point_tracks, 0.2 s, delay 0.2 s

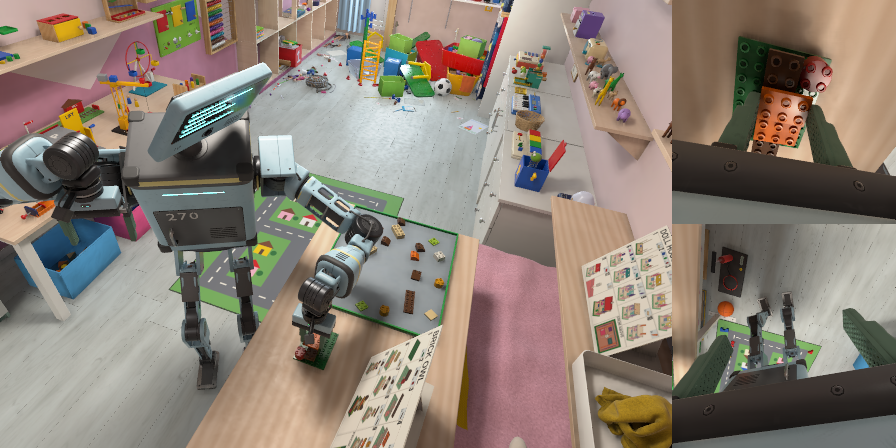R -516 28 914, -8 76 65, -98 7 -19, 110. L -67 336 1184, -8 75 66, -94 -28 21, 47. Base. Camera 1081, 8 -76 -65
0: (85.8, 192.3, 0.836)
1: (134.3, 233.6, 0.926)
2: (70.8, 237.9, 0.901)
10: (313.4, 314.2, 1.105)
11: (301.0, 335.5, 1.191)
12: (322.4, 343.3, 1.177)
base: (0.000, 0.000, 0.000)

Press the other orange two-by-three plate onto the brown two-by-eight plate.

10: (313.6, 314.7, 1.108)
11: (302.7, 336.5, 1.193)
12: (321.0, 343.1, 1.181)
